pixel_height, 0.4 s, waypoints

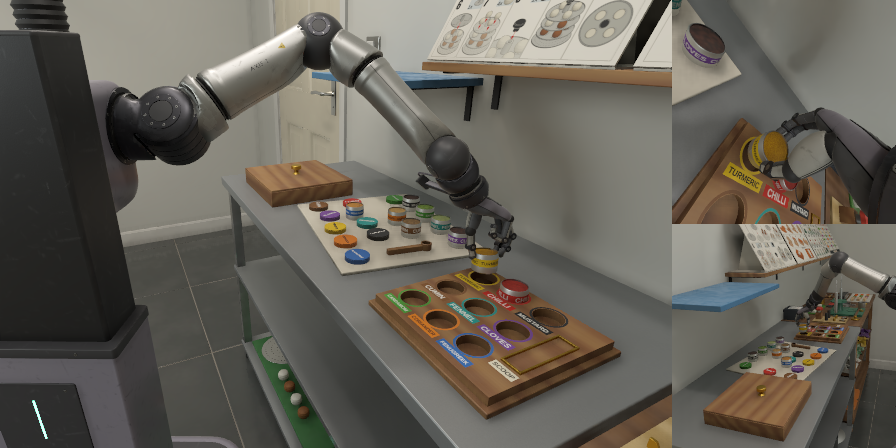R 274 340 698, 3 99 -10, 96 0 28, 40, tips 13 12 105, 20 65 105, 5 64 105, -9 36 47. Base. Camera 416, 0 38 92, 100 0 0

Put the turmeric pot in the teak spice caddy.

R487253072499501499484t501517498i499491499m500494499r500500500 B500500500
